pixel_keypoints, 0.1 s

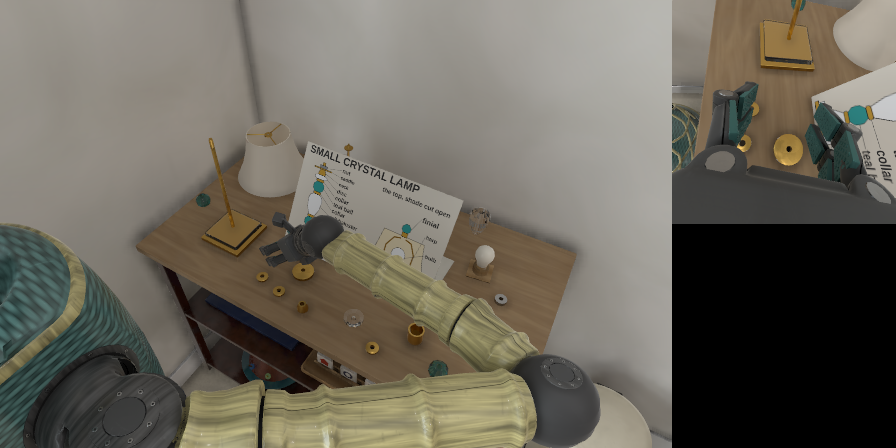R -130 55 1129, -45 13 88, 75 -49 45, 71. Base. Camera 943, -3 -70 -71

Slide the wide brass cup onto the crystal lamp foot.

R478539512444549517475524511 B500500500
